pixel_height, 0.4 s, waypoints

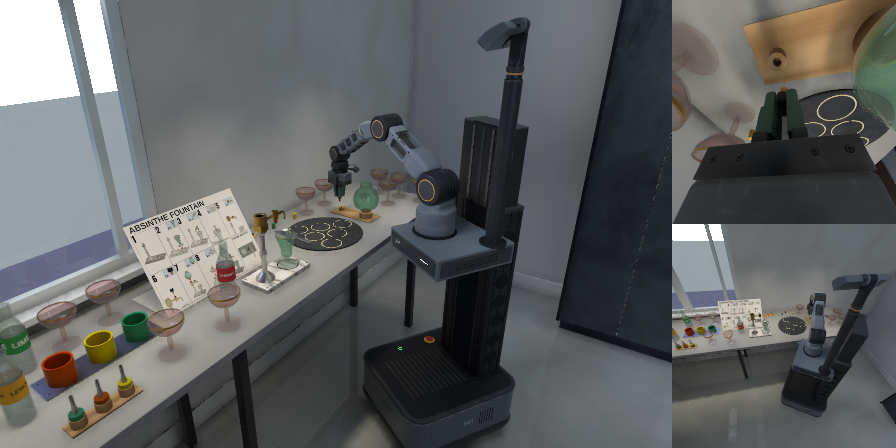R 3 715 1974, -2 100 0, 79 2 -61, 10. Base. Camera 811, -1 40 92, 100 2 0

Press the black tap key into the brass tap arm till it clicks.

R326186175499498500490 B500500500
